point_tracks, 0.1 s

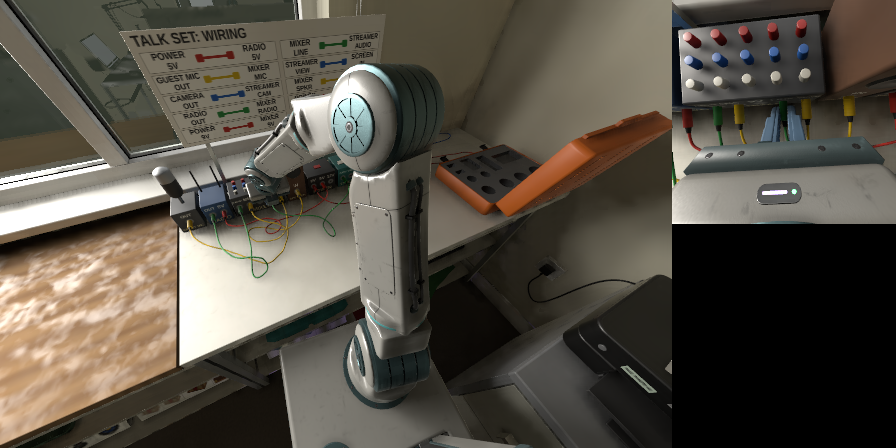R -212 -77 729, -21 24 95, 91 -31 28, 10. Base. Camera 548, 0 -66 -75
0: (267.0, 184.3, 0.615)
1: (265.3, 200.7, 0.724)
2: (274.5, 198.0, 0.733)
base: (0.000, 0.000, 0.000)

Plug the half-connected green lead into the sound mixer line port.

0: (267.5, 184.3, 0.616)
1: (263.1, 200.9, 0.724)
2: (276.9, 197.0, 0.736)
